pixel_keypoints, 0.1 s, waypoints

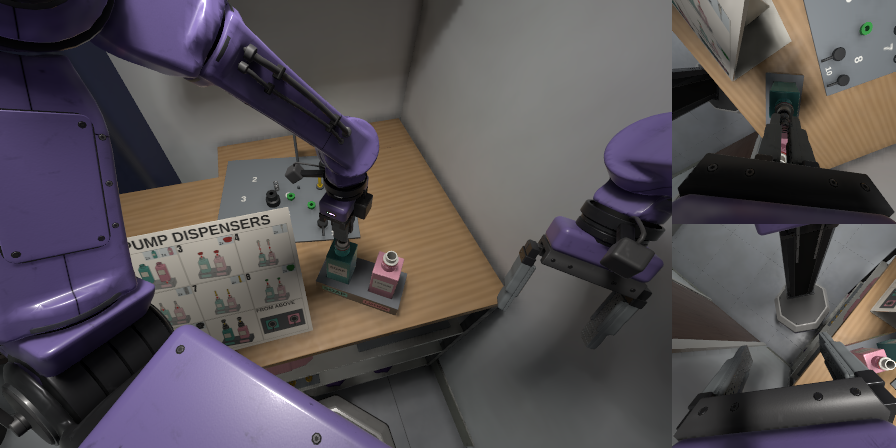R 274 119 393, -22 86 46, -89 -37 27, 94. L 14 12 597, 0 59 81, 46 -72 52, 14. Base. Head 28 54. Camera 699, 0 -59 -81

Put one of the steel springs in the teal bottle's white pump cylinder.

R766519500 L508454520509506514503521520 B500500500
